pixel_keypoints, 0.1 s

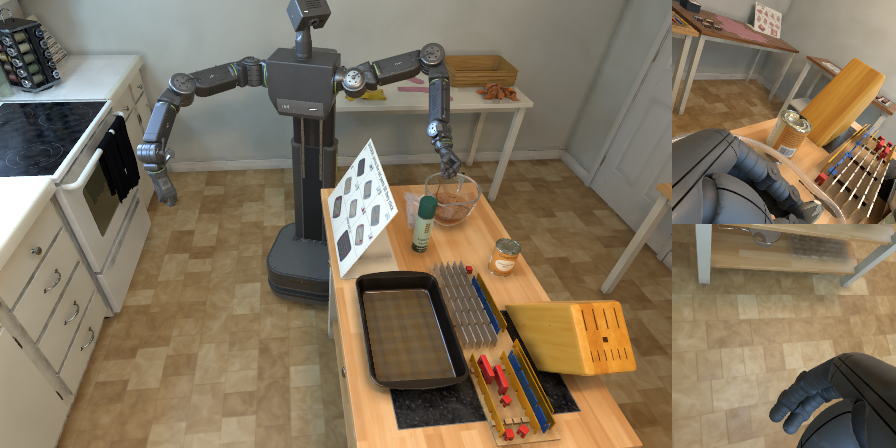R -627 -97 1558, -40 42 82, 62 78 -9, 30, tips 13 18 105, 20 60 105, 5 61 105, -8 34 55, -18 33 50. L 380 -169 1461, -49 80 -33, -87 -42 26, 0, tips 13 -33 104, 19 -41 104, 7 -42 105, -9 -36 47, -18 -36 43. Base. Camera 1894, 3 -77 -64

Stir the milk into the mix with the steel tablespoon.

R334436499327451500337469499t500500500m500499501r500500500l500500500 L616396486599434486605437486t502465478i494523484m497513491r500500500l500500500 B500500500
